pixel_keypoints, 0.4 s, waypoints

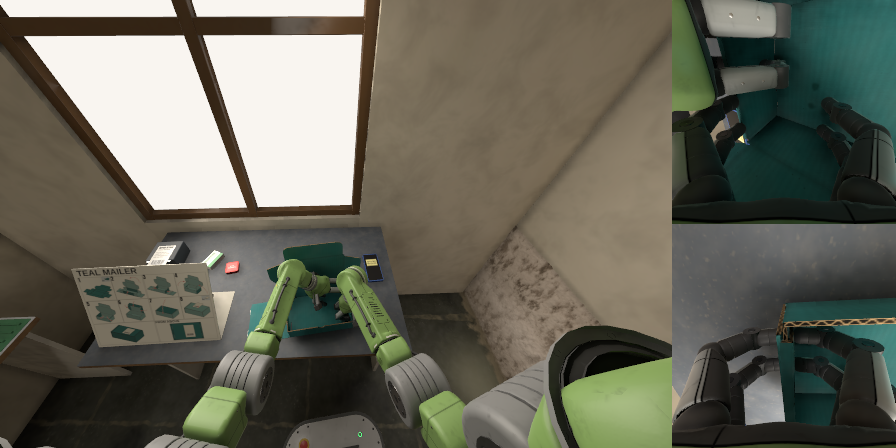R 62 348 860, 5 70 71, -99 12 -5, 6, tips 18 -6 125, 18 16 126, -18 17 126, -18 -5 128. L -7 278 876, 53 50 68, -83 45 32, 91, tips 18 49 147, 18 -58 145, -18 -55 146, -18 50 147. Base. Camera 869, 0 -71 -70

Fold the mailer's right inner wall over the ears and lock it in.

R514615508516636506513637506t500505498i500489496m500487494r500520486 L479595517486616512507603520t500501500i500518503m500512501r500500500 B500500500
